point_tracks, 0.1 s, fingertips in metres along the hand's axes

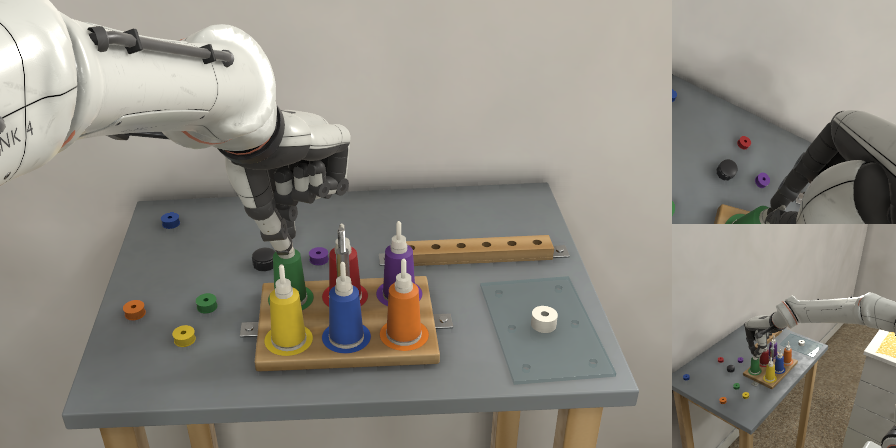R -58 8 919, 10 78 62, 28 -61 74, 0, tips 20 56 177, 23 79 179, 9 64 89, -14 61 79, -31 59 72. Camera 627, -5 -83 -55
0: (267.2, 139.7, 0.845)
1: (280.0, 236.2, 0.912)
2: (285.9, 225.0, 0.927)
3 thumb: (0.020, 0.056, 0.177)
4 index: (0.023, 0.079, 0.179)
5 middle: (0.009, 0.064, 0.089)
6 ring: (-0.014, 0.061, 0.079)
7 little: (-0.031, 0.059, 0.072)

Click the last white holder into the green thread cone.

0: (267.1, 136.4, 0.844)
1: (279.9, 233.4, 0.910)
2: (285.8, 222.3, 0.925)
3 thumb: (0.021, 0.054, 0.177)
6 ring: (-0.015, 0.061, 0.080)
7 little: (-0.030, 0.059, 0.073)
